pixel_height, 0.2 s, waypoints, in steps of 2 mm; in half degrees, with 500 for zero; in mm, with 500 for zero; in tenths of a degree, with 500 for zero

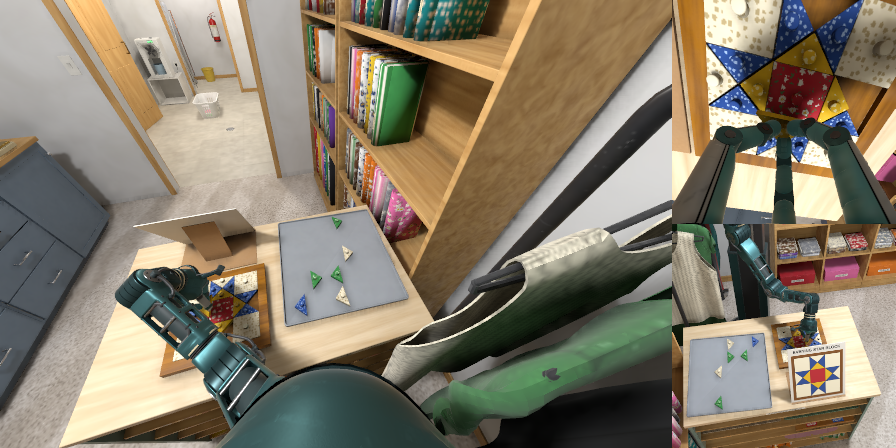R -404 661 299, 0 100 0, -2 0 -100, 9, tips 0 -13 152, 11 7 152, -11 6 152. Base. Camera 1571, 0 72 69, 100 0 0

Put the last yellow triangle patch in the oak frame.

R196308453499500500491t500510495i487493492m513493492 B500500500
